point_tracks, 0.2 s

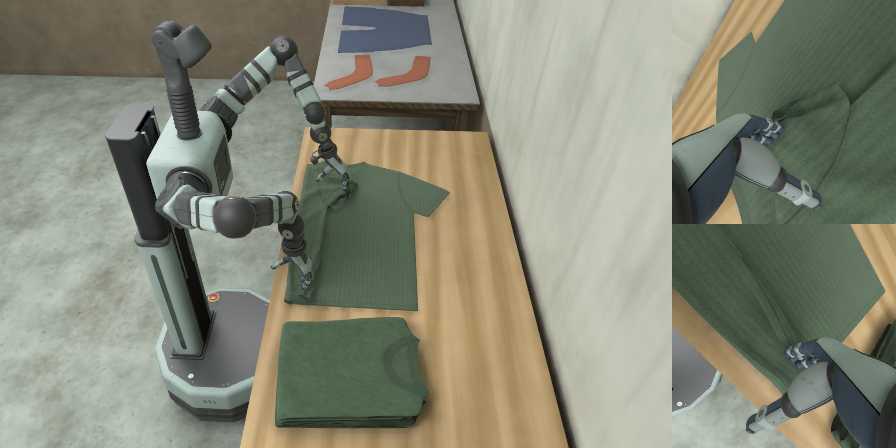R -134 143 1531, -56 58 58, 82 45 34, 81, tips 12 -10 103, 18 89 104, 3 90 105, -11 90 102. L -16 -140 1858, -32 69 65, -94 -28 -17, 81, tips 13 10 103, 18 -89 104, 4 -89 105, -11 -90 102. Base. Camera 1188, -1 -74 -67
0: (310.7, 249.8, 1.461)
1: (273.0, 265.6, 1.514)
2: (303.1, 280.4, 1.548)
3: (0.012, -0.010, 0.103)
4: (0.018, 0.089, 0.104)
5: (0.003, 0.090, 0.105)
6: (-0.011, 0.090, 0.102)
10: (341.9, 156.2, 1.779)
11: (316.6, 178.5, 1.849)
12: (344.0, 187.0, 1.866)
13: (0.013, 0.010, 0.103)
14: (0.018, -0.089, 0.104)
15: (0.004, -0.089, 0.105)
16: (-0.011, -0.090, 0.102)
base: (0.000, 0.000, 0.000)

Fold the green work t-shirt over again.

0: (315.0, 249.9, 1.459)
1: (277.2, 265.8, 1.512)
2: (307.2, 280.5, 1.547)
3: (0.012, -0.010, 0.104)
4: (0.018, 0.089, 0.105)
10: (346.2, 156.2, 1.778)
11: (320.9, 178.6, 1.848)
12: (348.3, 187.0, 1.865)
16: (-0.011, -0.090, 0.103)
